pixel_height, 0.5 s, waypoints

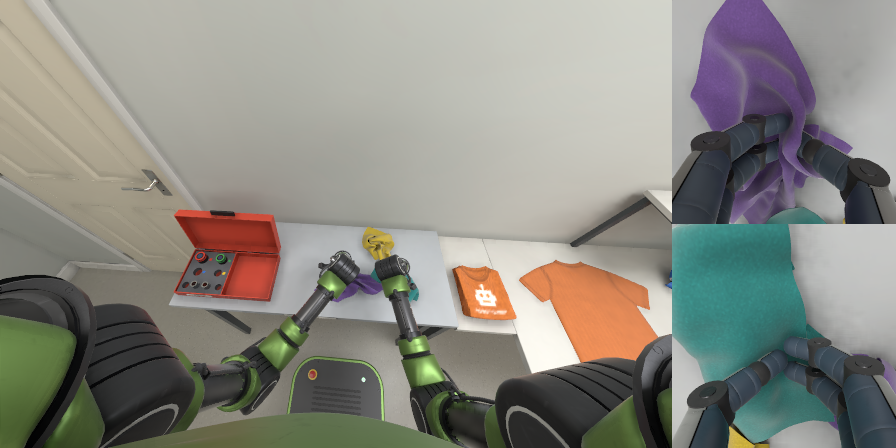R 222 863 341, 0 100 0, -77 0 -64, 0, tips 0 -6 145, 12 9 145, -12 6 146. L 23 840 353, 0 100 0, 1 0 100, 0, tips 0 8 143, 12 -4 145, -12 -2 144. Base. Camera 881, 0 81 59, 100 0 0

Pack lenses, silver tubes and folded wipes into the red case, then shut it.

R390283005t500499500i500501501m500501501 L341276041t500476486i500520489m500517491 B500500500
